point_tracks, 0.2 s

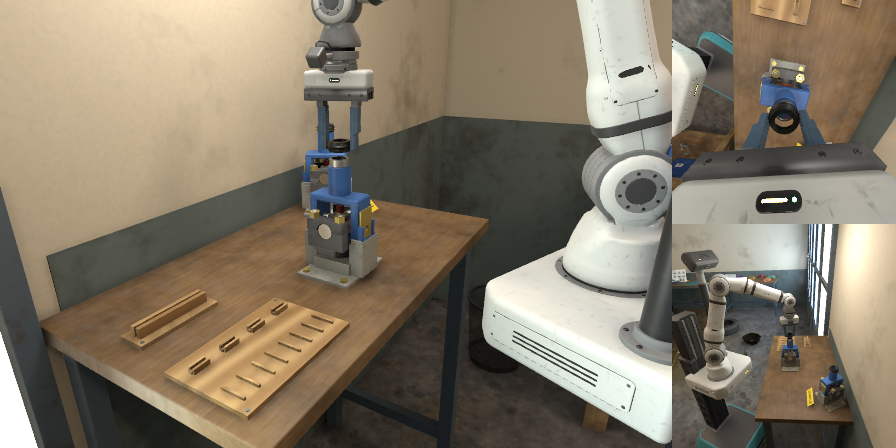R 6 -145 824, 2 93 36, -95 -9 29, 43. Base. Camera 407, -2 -93 -36
0: (337.4, 69.8, 0.781)
1: (355.7, 141.8, 0.815)
2: (321.9, 140.4, 0.833)
base: (0.000, 0.000, 0.000)

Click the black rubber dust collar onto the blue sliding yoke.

0: (337.3, 76.9, 0.785)
1: (354.9, 148.4, 0.819)
2: (321.4, 146.5, 0.837)
